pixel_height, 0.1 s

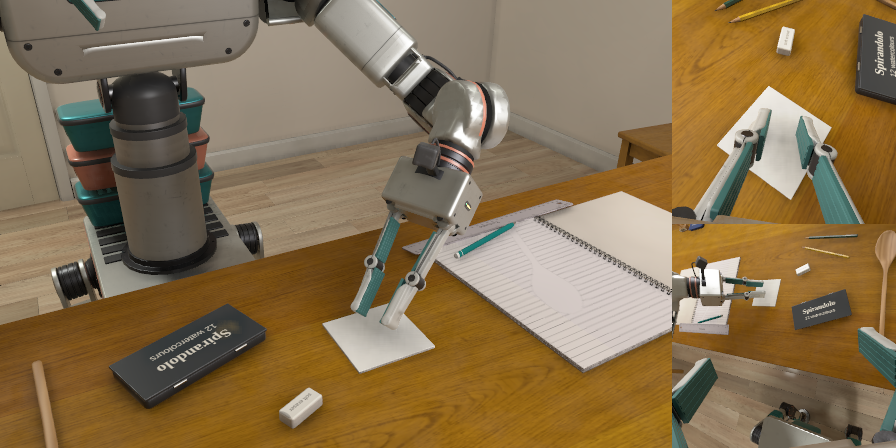R -315 158 684, 65 73 -22, -62 34 -71, 144. L 40 439 617, -46 70 -55, -77 0 64, 31. Camera 480, -1 47 88, 100 2 0

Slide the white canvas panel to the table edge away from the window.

R045060322 L378306040500500500500
